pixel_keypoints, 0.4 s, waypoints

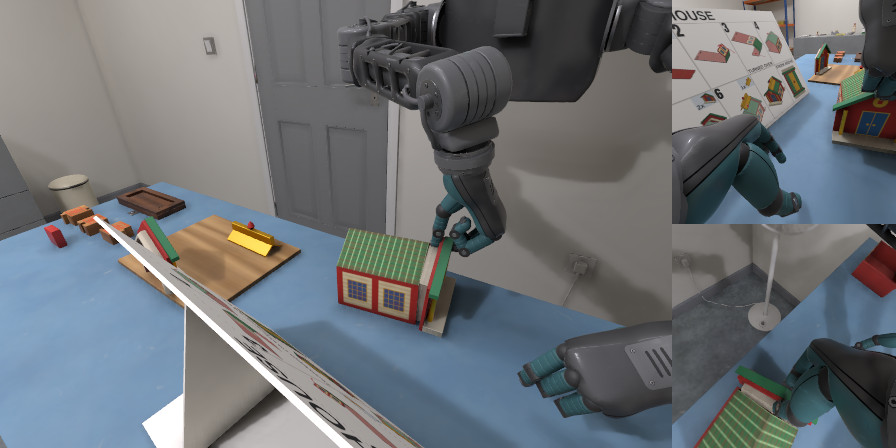R 158 29 500, -35 63 70, 84 53 -6, 0, tips 15 37 124, 17 54 124, 6 45 63, -10 43 56. L 239 165 375, -3 55 84, 99 -12 11, 27, tips 15 -17 124, 15 -76 125, 6 -43 74, -10 -41 66. Base. Camera 397, -5 -87 -48

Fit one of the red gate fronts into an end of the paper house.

R663443500t501502499i501498499m500500500r500499501 L799682500737716501694729499t500500500i501500500m500500500r500500500
